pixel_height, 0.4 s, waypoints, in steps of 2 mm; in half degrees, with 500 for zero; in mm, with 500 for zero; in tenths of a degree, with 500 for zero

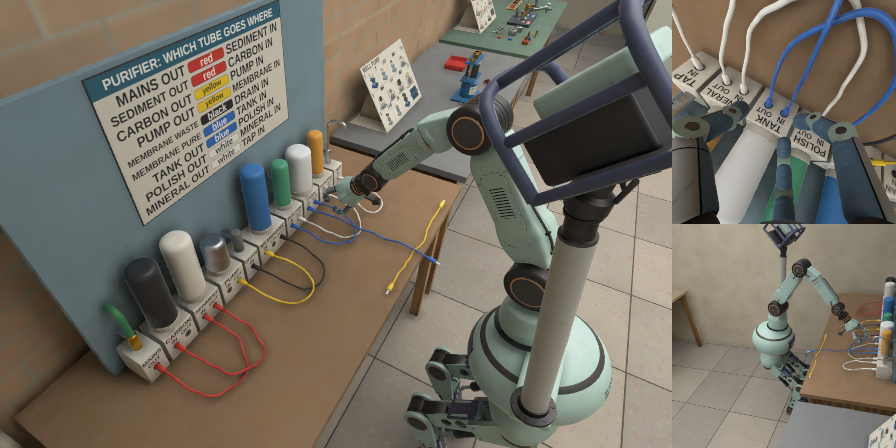R -2 855 1028, -46 76 45, -61 10 -79, 46, tips 0 -52 147, 18 11 147, -18 10 147. Base. Camera 1766, 0 68 73, 100 0 0

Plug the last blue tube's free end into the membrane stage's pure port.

R332202453467538497500t500500500i500500500m500500500 B500500500
